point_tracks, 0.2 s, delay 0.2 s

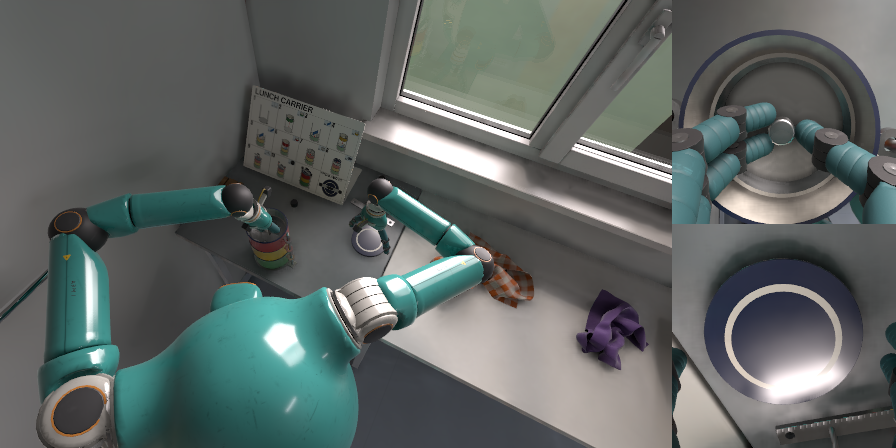R 112 39 1111, -3 54 84, -69 -62 37, 126, tips 0 -75 145, 12 74 146, -12 74 147. L -197 10 965, 9 27 96, 88 42 -20, 13, tips 0 16 145, 12 -13 147, -12 -14 147. Base. Camera 997, 4 -53 -85
0: (373.6, 214.5, 1.010)
1: (385.4, 249.3, 1.084)
2: (353.2, 221.2, 1.138)
3: (0.000, -0.075, 0.145)
4: (0.012, 0.074, 0.146)
5: (-0.012, 0.074, 0.147)
10: (252.6, 214.2, 0.850)
11: (271.2, 228.7, 0.962)
12: (261.5, 223.9, 0.969)
13: (0.000, 0.016, 0.145)
14: (0.012, -0.013, 0.147)
15: (-0.012, -0.014, 0.147)
base: (0.000, 0.000, 0.000)

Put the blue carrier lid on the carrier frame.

0: (372.6, 218.6, 1.030)
1: (384.2, 252.4, 1.104)
2: (352.7, 224.6, 1.159)
10: (251.4, 210.4, 0.836)
11: (272.8, 226.9, 0.946)
12: (258.3, 219.6, 0.956)
13: (0.000, 0.024, 0.145)
14: (0.012, -0.022, 0.147)
15: (-0.012, -0.022, 0.147)
